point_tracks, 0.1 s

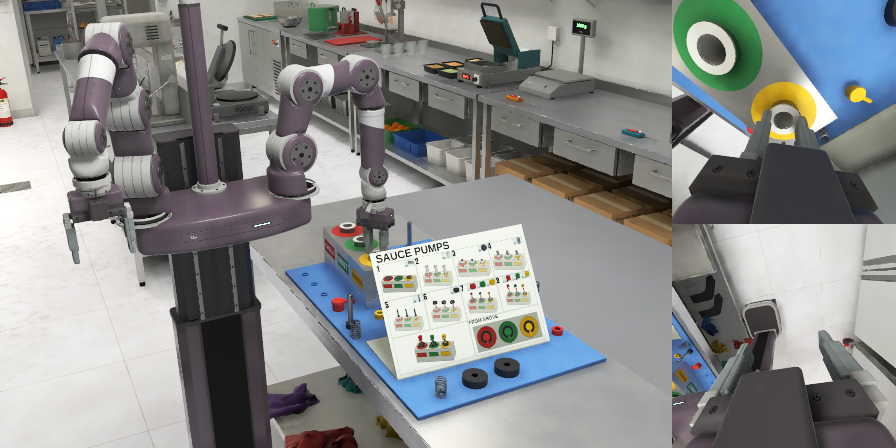R -449 51 1474, 4 93 37, -92 18 -35, 94. L 112 71 2120, 5 92 38, 85 16 -50, 35. Base. Camera 1023, -4 -93 -37
0: (93.0, 191.0, 1.430)
1: (132.8, 243.7, 1.495)
2: (72.4, 255.3, 1.454)
10: (374.0, 208.4, 2.075)
11: (384.2, 250.4, 2.106)
12: (366.7, 246.9, 2.134)
base: (0.000, 0.000, 0.000)

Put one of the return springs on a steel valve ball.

0: (93.0, 191.0, 1.429)
1: (132.8, 243.7, 1.494)
2: (72.4, 255.4, 1.454)
10: (373.9, 205.1, 2.071)
11: (383.9, 247.3, 2.102)
12: (366.6, 243.6, 2.131)
